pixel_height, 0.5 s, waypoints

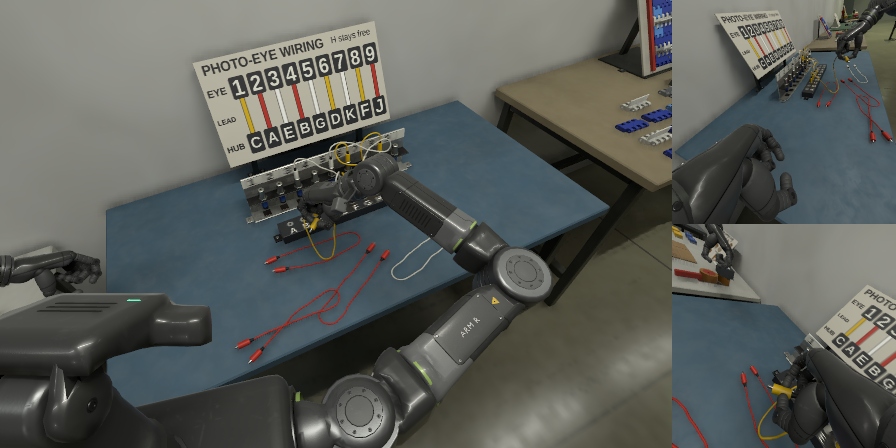R -85 618 562, -21 97 -6, -84 -15 53, 2, tips 18 34 106, 19 57 108, 7 46 63, -10 43 56, -22 42 51. L -561 623 403, 43 88 -18, -39 0 -92, 8, tips 17 -30 106, 18 -64 108, 6 -43 74, -10 -40 66, -21 -40 59. Base. Camera 785, -4 74 67, 100 6 0

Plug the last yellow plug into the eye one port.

R283202172565470487498t502519489i504481486m500499501r500499500l501499501 L089289162500500500501t499501501i500499500m500500500r500499499l500500500
